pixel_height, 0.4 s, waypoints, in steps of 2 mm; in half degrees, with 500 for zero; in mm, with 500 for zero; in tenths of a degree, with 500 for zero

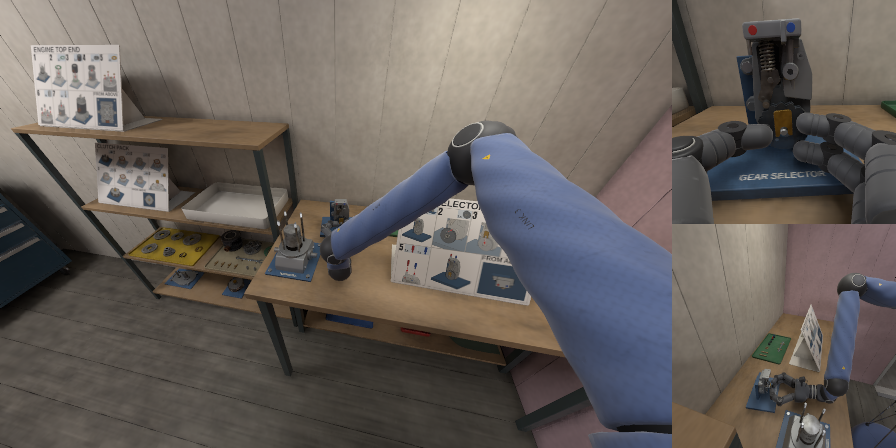R 21 582 746, 4 6 100, 99 12 -5, 21, tips 0 -22 158, 15 21 160, -15 20 160. Base. Camera 1453, 0 62 79, 100 0 0

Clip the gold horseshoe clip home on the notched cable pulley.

R340224449500500500501t500500500i500500500m500500500 B500500500
